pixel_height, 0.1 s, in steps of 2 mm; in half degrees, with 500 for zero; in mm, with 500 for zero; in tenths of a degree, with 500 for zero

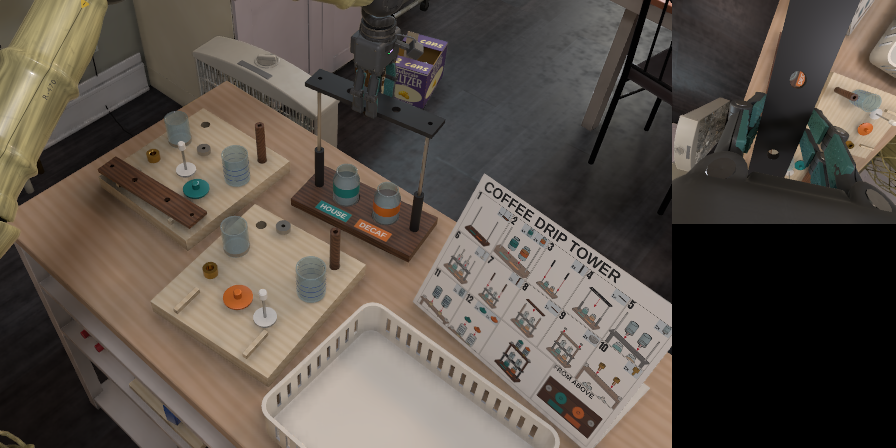R 89 896 1135, 0 100 0, -54 0 -84, 55. Base. Camera 2089, 1 75 67, 100 -2 0

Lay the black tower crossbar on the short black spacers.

R373098595500499500486 B500500500
